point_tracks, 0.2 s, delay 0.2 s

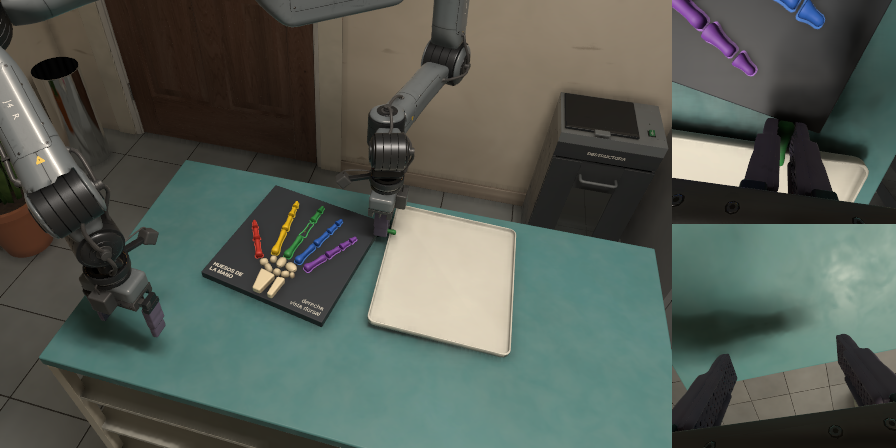R -357 165 953, 0 70 72, 95 23 -22, 94. L 100 7 1187, -1 70 72, 27 -69 67, 14. Base. Camera 892, 0 -70 -72
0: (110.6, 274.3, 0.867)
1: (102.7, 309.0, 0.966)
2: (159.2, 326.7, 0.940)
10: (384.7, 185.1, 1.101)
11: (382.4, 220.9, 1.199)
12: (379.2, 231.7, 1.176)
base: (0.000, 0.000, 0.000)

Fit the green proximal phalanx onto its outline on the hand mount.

0: (110.6, 274.3, 0.867)
1: (102.7, 309.0, 0.965)
2: (159.1, 326.7, 0.940)
10: (382.8, 184.2, 1.101)
11: (380.0, 222.2, 1.194)
12: (378.0, 228.6, 1.181)
